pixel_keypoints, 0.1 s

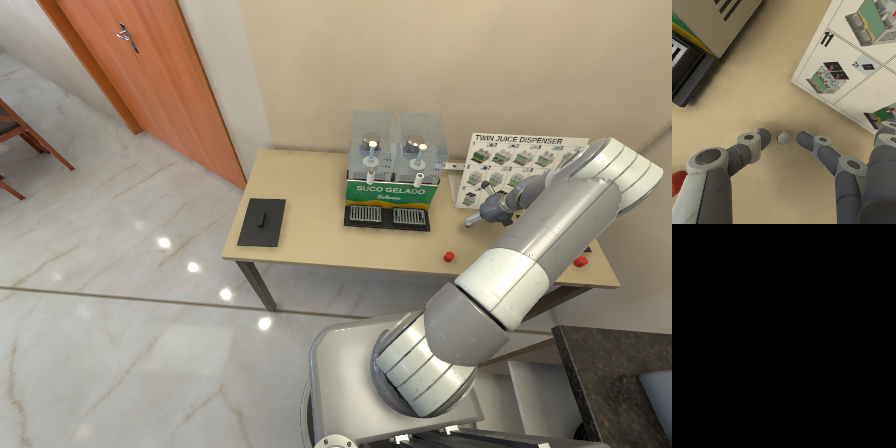R 533 -23 1058, -11 23 97, 91 -37 20, 33, tips 0 -30 175, 30 122 159, 0 27 178, -30 122 160. Base. Camera 921, 0 -57 -82

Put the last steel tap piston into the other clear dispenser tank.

R658476500632492501641487499t500503500i500503497m500496500r500504496 B500500500
